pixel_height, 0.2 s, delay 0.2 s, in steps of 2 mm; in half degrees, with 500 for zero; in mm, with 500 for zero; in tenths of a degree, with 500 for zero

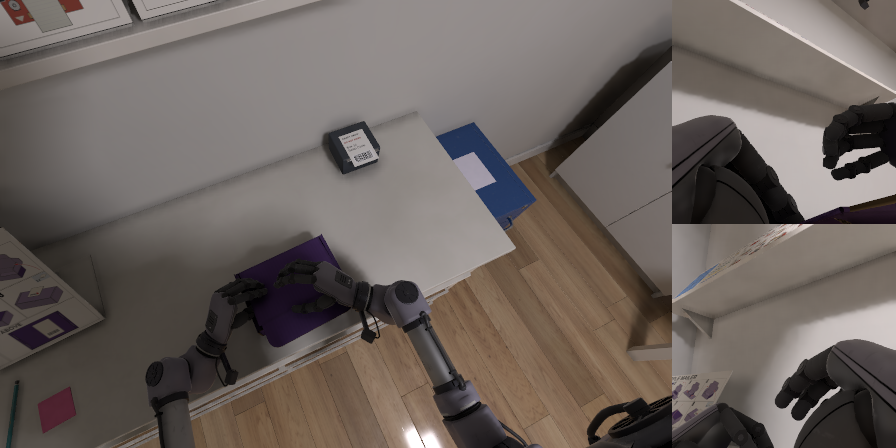R -98 701 156, -90 43 -13, -42 -72 56, 59, tips 20 12 125, 24 86 125, 5 86 125, -14 86 122, -35 82 111. L -169 737 176, 68 34 65, 10 83 -55, 4, tips 12 -24 124, 20 -40 122, 5 -46 125, -11 -49 121, -29 -51 110. Base. Camera 1662, 0 91 42, 100 0 0

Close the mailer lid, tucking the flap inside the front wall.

R292299486506499502517t484483497i500501500m500500500r500500500l499504499 L260288463499500498496t513462485i500503499m500507496r500506497l499503499 B500500500
